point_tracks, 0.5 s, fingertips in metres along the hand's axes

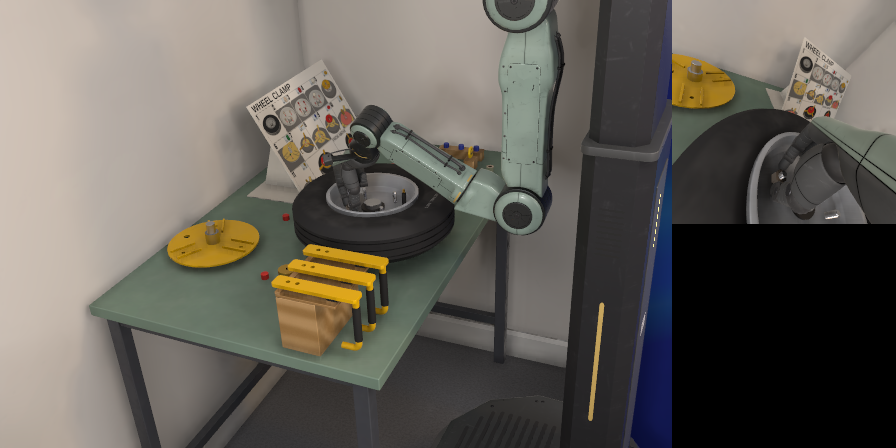R 34 -47 1768, 8 88 48, -32 -43 84, 10, tips 19 36 149, 22 77 150, 8 54 84, -14 51 74. Base. Camera 1647, -8 -88 -47
0: (345.6, 155.5, 1.711)
1: (351.7, 205.5, 1.756)
2: (347.3, 200.2, 1.781)
3 thumb: (0.019, 0.036, 0.149)
4 index: (0.022, 0.077, 0.150)
5 middle: (0.008, 0.054, 0.084)
6 ring: (-0.014, 0.051, 0.074)
base: (0.000, 0.000, 0.000)

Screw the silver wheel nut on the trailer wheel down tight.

0: (345.6, 155.5, 1.711)
1: (351.0, 204.6, 1.760)
2: (348.1, 201.1, 1.777)
3 thumb: (0.010, 0.051, 0.148)
4 index: (0.033, 0.063, 0.148)
